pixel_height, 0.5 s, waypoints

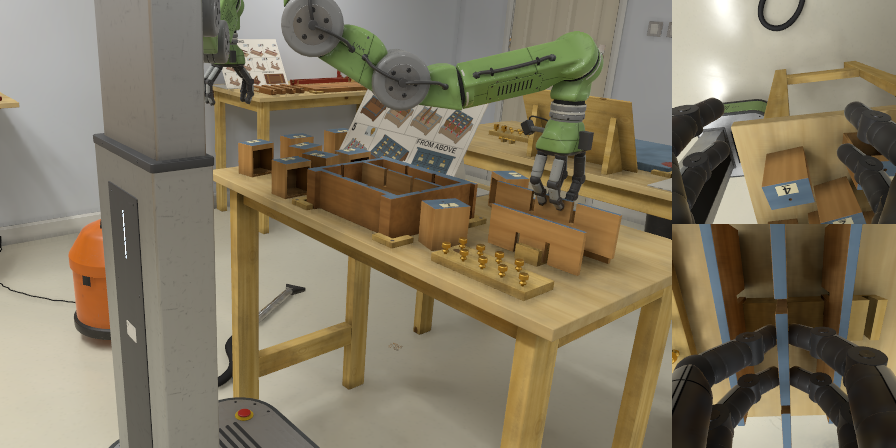R 416 325 1133, 1 100 0, 79 -1 62, 1, tips 18 -9 146, 18 8 146, -18 9 146, -18 -9 146. L -293 260 1811, 0 100 0, 87 0 50, 87, tips 18 52 146, 18 -52 147, -18 -52 147, -18 52 147. Base. Camera 435, 1 32 95, 100 -4 0

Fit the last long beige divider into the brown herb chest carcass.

R539157179500500500499t500523486i500465476m500465477r500536476 L227098175500500500499t500500500i500501499m500501499r500499499 B500500500
